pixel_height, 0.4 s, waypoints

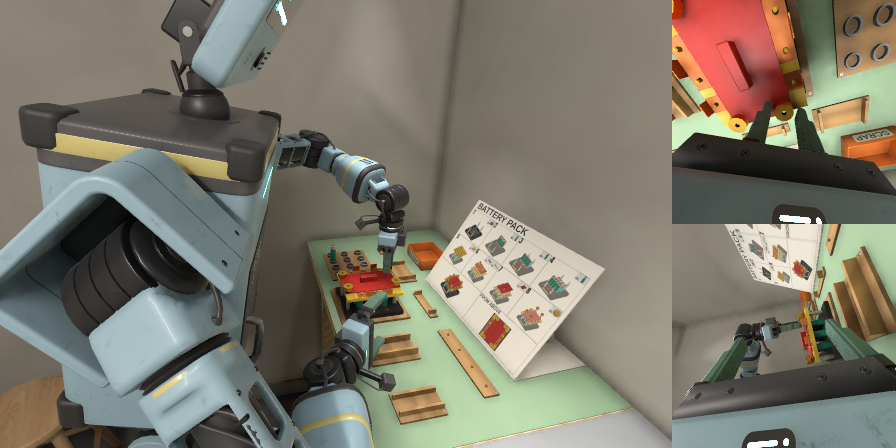R 95 504 635, 54 0 84, 1 100 -1, 110. L 151 533 914, 0 100 1, 31 -1 95, 33. Base. Camera 633, 0 40 92, 100 0 0

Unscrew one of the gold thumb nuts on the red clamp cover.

R379318129500500500500 L387266096499499501500 B500500500
